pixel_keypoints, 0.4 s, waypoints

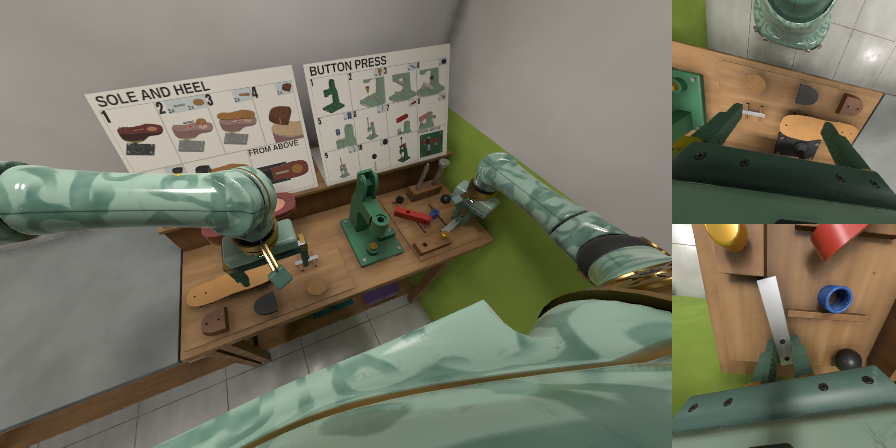R 398 -16 725, 0 58 82, -63 -63 45, 19. L -121 92 449, 0 58 81, -94 29 -20, 110. Base. Camera 600, 0 -59 -81

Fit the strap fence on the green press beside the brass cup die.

R648429420631478433622468428 L422519500405583498469551500 B500500500
